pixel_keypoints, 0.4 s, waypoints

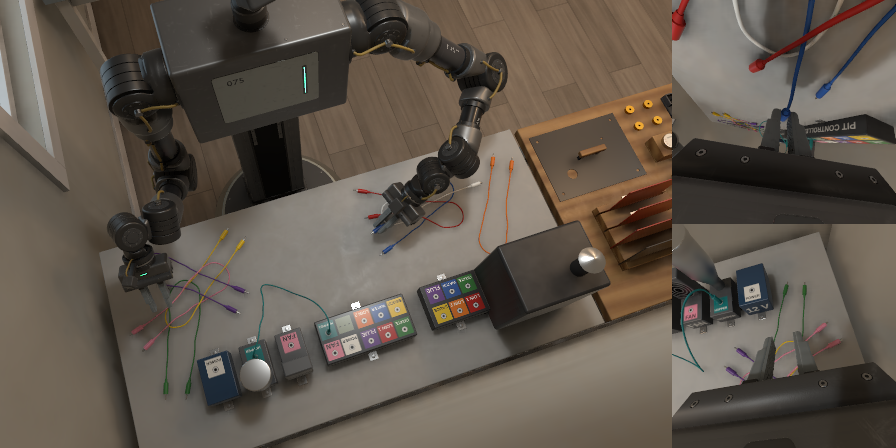R -418 191 1328, 19 83 52, -95 29 -12, 26. L 120 6 1507, -59 61 52, 58 77 -25, 11. Base. Camera 1489, 2 -33 -94

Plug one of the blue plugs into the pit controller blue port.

R307558500 L574468460549518464543510458 B500500500
